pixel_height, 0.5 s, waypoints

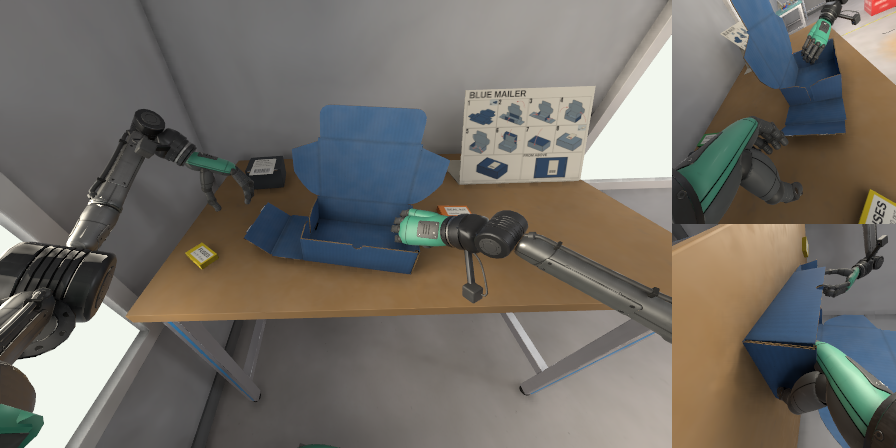R 171 392 404, 13 71 69, -98 -4 22, 3, tips 10 39 123, 22 57 124, 3 58 125, -13 59 121, -27 61 109. L -275 325 477, 12 98 -16, -94 6 -35, 59, tips 15 -8 124, 21 -81 126, 4 -83 125, -12 -81 122, -27 -83 109. Base. Camera 419, -2 65 76, 100 3 0

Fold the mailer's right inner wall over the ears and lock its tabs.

R408239017500500500497t510534481i498484493m501490496r501495498l500500500 L238213054500499500489t500493500i500503500m500504500r500501500l500500500 B500500500
